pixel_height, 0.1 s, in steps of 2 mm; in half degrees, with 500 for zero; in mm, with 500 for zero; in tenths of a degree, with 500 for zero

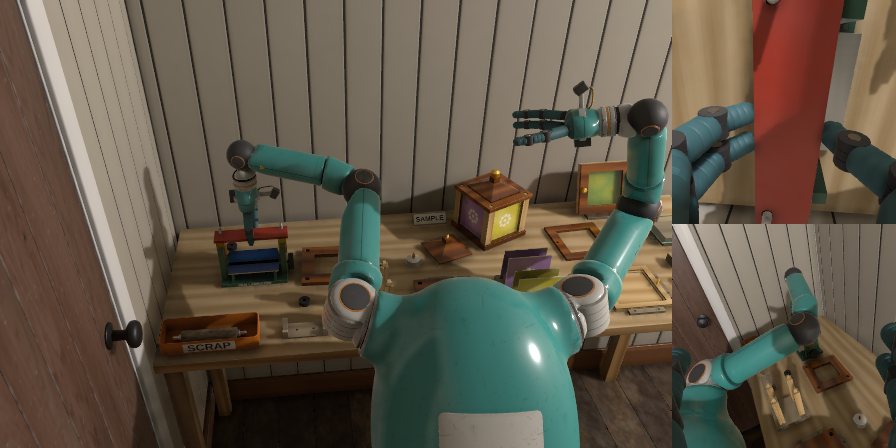R 359 584 1136, -96 19 21, 24 16 96, 126, tips 0 -75 146, 12 74 147, -12 74 147. L -248 953 1311, -1 100 3, 9 4 -100, 43, tips 0 33 145, 12 -27 147, -12 -27 147. Base. Camera 1878, -2 58 81, 100 3 0

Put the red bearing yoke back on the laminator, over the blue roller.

R520129647 L250227469500492499505t500503500i500497500m500497500 B500500500
